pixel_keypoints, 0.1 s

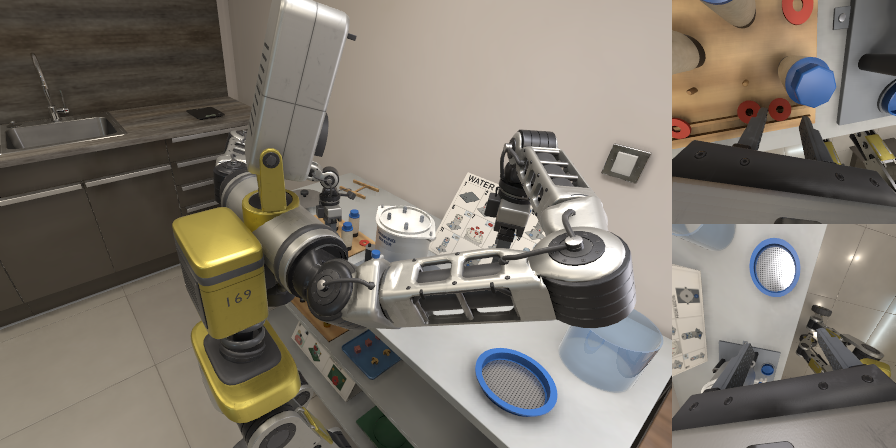R 318 54 717, -2 85 53, -44 46 -77, 88. L -18 41 1266, 1 92 40, 30 38 -88, 45. Base. Camera 767, 3 -85 -53

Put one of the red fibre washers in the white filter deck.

L493469501 B500500500
